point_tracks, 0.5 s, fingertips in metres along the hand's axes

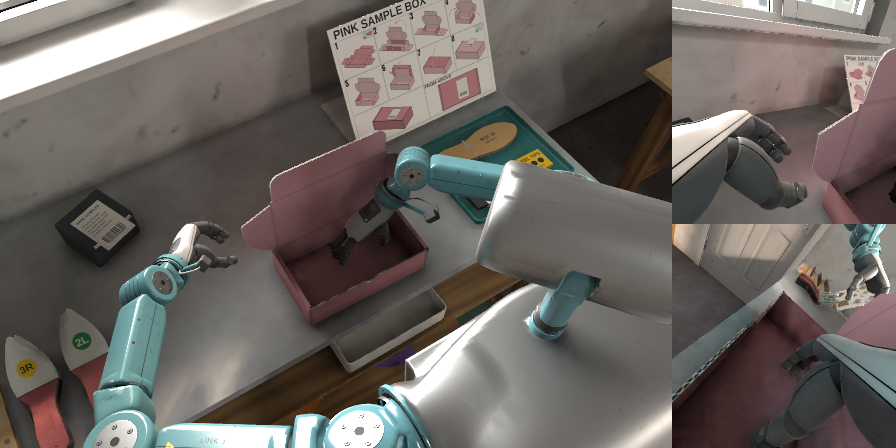R 56 54 1309, -1 58 82, -90 35 -25, 85, tips 15 -3 124, 21 97 126, 4 96 125. L -208 45 1182, 63 14 76, 42 77 -49, 40, tips 15 -19 124, 21 -75 125, 4 -75 125. Base. Camera 1931, 0 -57 -82
0: (364.5, 215.3, 1.211)
1: (383.9, 240.1, 1.323)
2: (339.3, 257.9, 1.296)
3 thumb: (0.015, -0.003, 0.124)
4 index: (0.021, 0.097, 0.126)
5 middle: (0.004, 0.096, 0.125)
10: (172.6, 239.4, 1.090)
11: (230.5, 259.6, 1.167)
12: (220.0, 234.6, 1.196)
13 thumb: (0.015, -0.019, 0.124)
14 index: (0.021, -0.075, 0.125)
15 middle: (0.004, -0.075, 0.125)
base: (0.000, 0.000, 0.000)

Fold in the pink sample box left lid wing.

0: (363.9, 225.4, 1.238)
1: (383.0, 248.7, 1.350)
2: (339.0, 266.0, 1.324)
3 thumb: (0.015, -0.003, 0.125)
10: (164.9, 221.1, 1.115)
11: (225.0, 236.6, 1.190)
12: (212.2, 214.4, 1.220)
13 thumb: (0.015, -0.020, 0.124)
14 index: (0.022, -0.074, 0.125)
